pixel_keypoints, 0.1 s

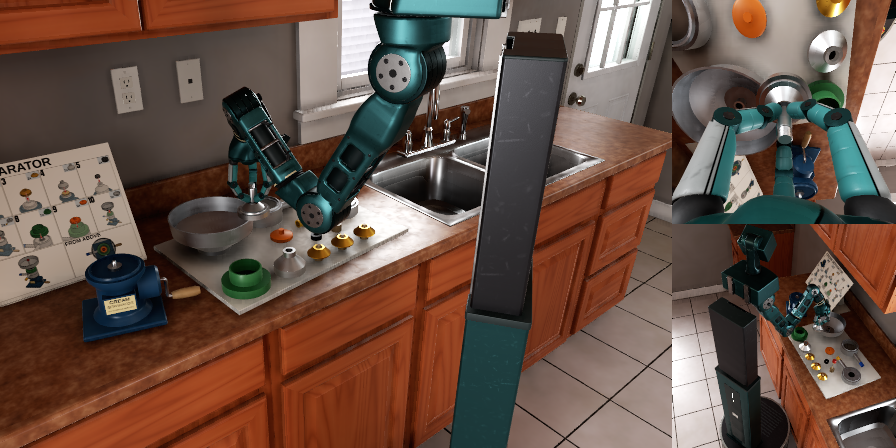R -195 -67 1345, 0 89 46, 4 46 -89, 8, tips 0 -12 150, 11 6 150, -11 6 151. Base. Camera 752, 1 -89 -46

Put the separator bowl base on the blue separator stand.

R386390472390456480390470467t500526481i467481470m534481469
